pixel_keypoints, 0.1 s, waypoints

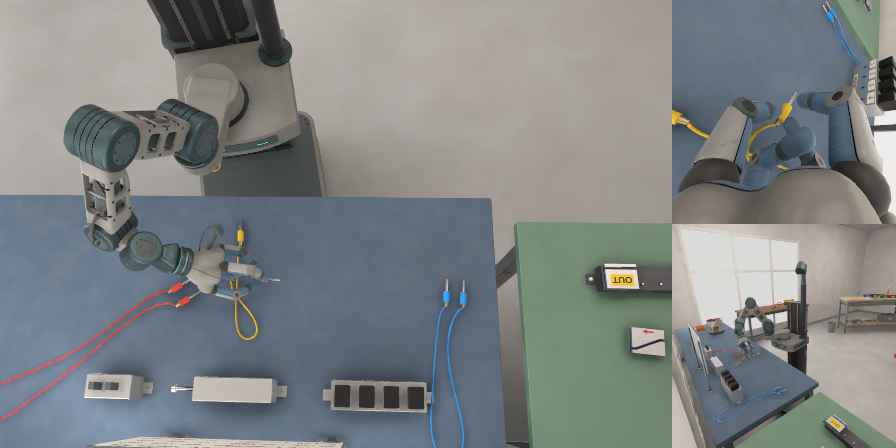R -185 123 1268, 81 26 53, -11 95 -29, 9, tips 0 -16 158, 37 0 158, 0 12 157, 24 0 99. Base. Camera 1292, -5 -30 -95

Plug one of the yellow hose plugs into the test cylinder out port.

R372560500420575497418589499t500502499i500500500m500496498r500500501 B500500500
